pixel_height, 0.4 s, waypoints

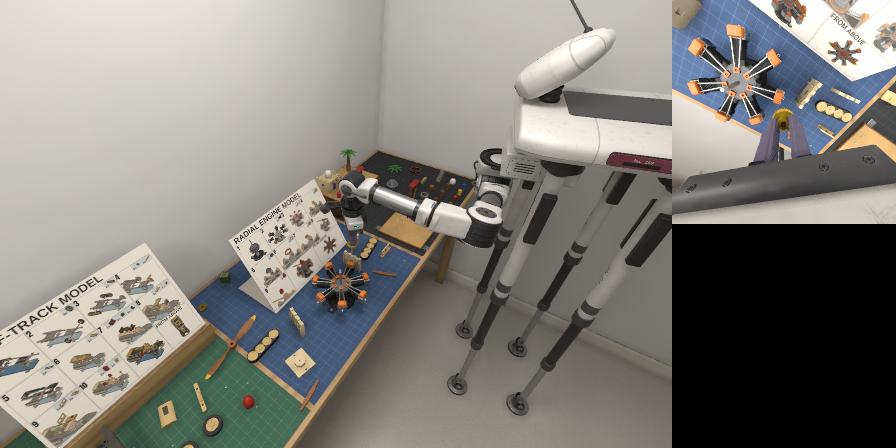R 28 765 812, 0 100 1, -17 -1 99, 15. Base. Camera 965, -2 65 76, 100 3 0

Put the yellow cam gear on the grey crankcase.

R340259199499500500495 B500500500
